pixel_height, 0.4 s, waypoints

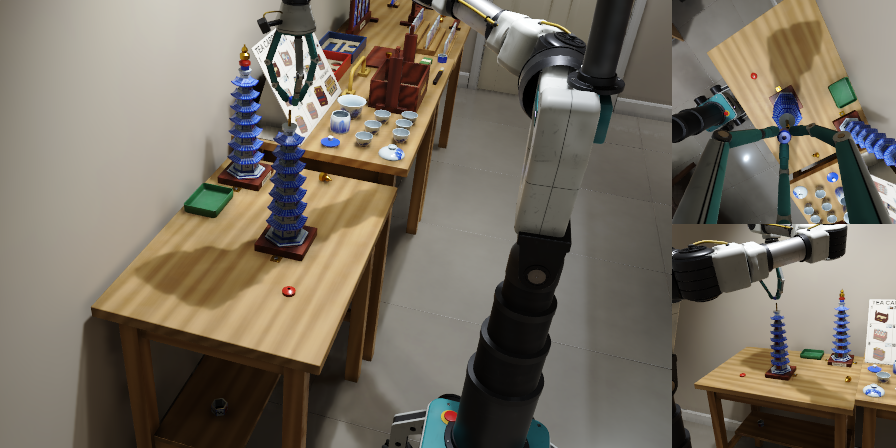R -53 599 1371, 1 100 -1, -24 1 97, 17, tips 0 -14 199, 13 8 199, -14 8 199. Base. Camera 979, 3 55 83, 100 -6 0

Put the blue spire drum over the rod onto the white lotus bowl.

R289097377500501501485t500507498i490495496m511494496 B500500500
